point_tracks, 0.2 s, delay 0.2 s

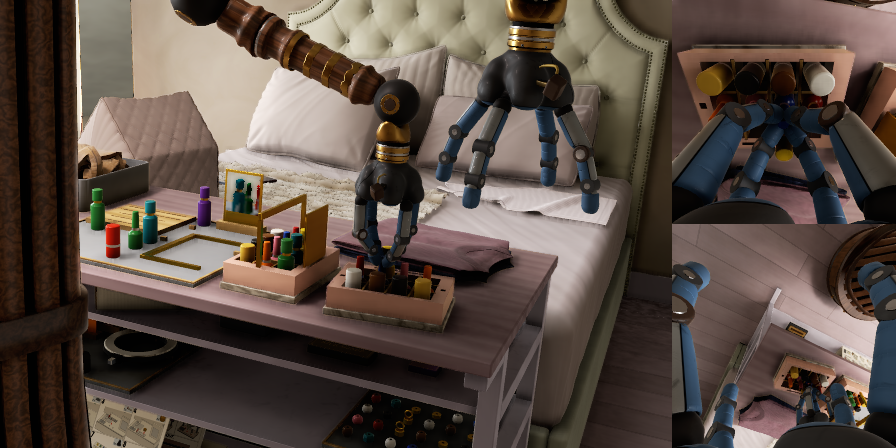R 240 -53 1121, -7 96 26, -77 -22 60, 195, tips 0 -110 179, 109 0 179, 0 109 179, -109 0 179. L 87 59 1522, -7 96 26, -87 7 -49, 7, tips 0 13 178, 14 1 179, 0 -14 178, -12 0 178. Base. Camera 553, 6 -96 -26
0: (523.1, 95.1, 1.090)
1: (587.6, 199.6, 1.057)
2: (444.6, 169.7, 1.186)
3: (0.000, -0.110, 0.179)
4: (0.109, 0.000, 0.179)
5: (0.000, 0.109, 0.179)
6: (-0.109, 0.000, 0.179)
10: (388.1, 191.5, 1.490)
11: (376.2, 255.5, 1.515)
12: (388.6, 254.1, 1.528)
13: (0.000, 0.013, 0.178)
14: (0.014, 0.001, 0.179)
15: (0.000, -0.014, 0.178)
16: (-0.012, 0.000, 0.178)
base: (0.000, 0.000, 0.000)

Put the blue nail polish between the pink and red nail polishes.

10: (387.7, 194.2, 1.492)
11: (377.8, 257.9, 1.518)
12: (386.8, 256.9, 1.528)
13: (0.000, 0.000, 0.169)
14: (-0.008, 0.001, 0.165)
15: (0.001, 0.005, 0.166)
16: (0.007, 0.001, 0.166)
